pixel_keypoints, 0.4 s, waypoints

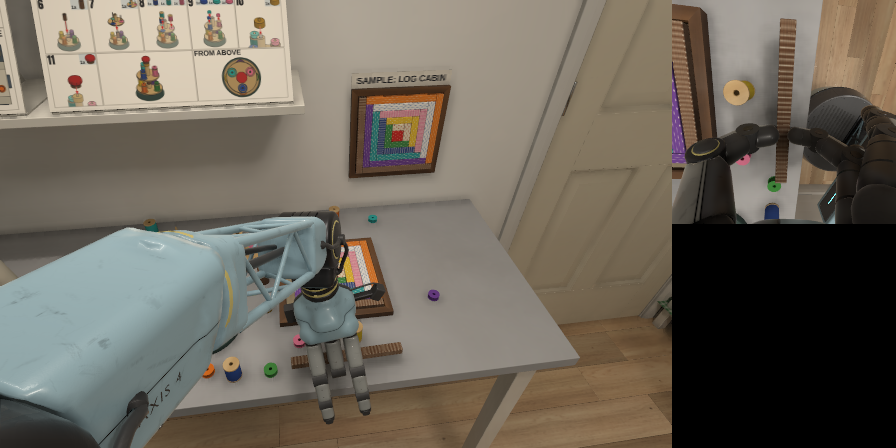R 1 242 714, 14 79 59, 15 57 -80, 10, tips 0 -18 158, 30 106 170, 0 15 160, -30 106 170. Camera 679, 1 -78 -63

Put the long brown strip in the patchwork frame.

R483604497492663493495676505t500503498i500503499m500496498r500503498
